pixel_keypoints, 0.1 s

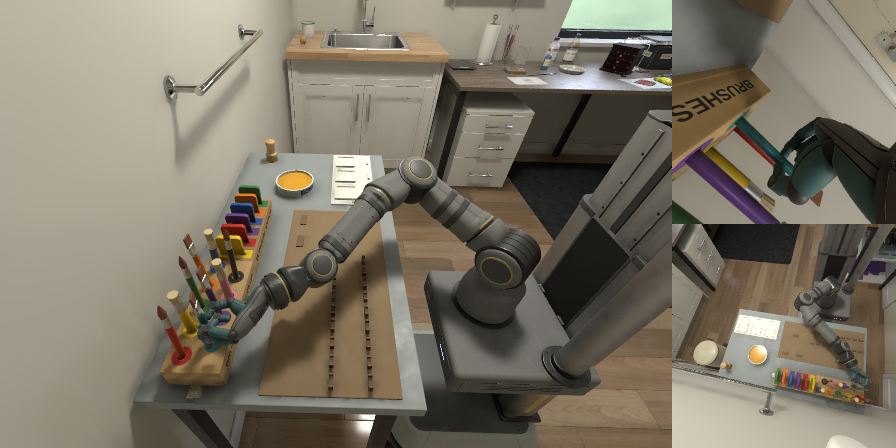R -224 161 508, -100 0 2, -2 65 -76, 2, tips 14 28 90, 15 47 92, 6 37 53. Base. Camera 577, 1 -75 -66

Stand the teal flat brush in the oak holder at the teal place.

R435646500365634503360656496t500499500i500501500m500500500
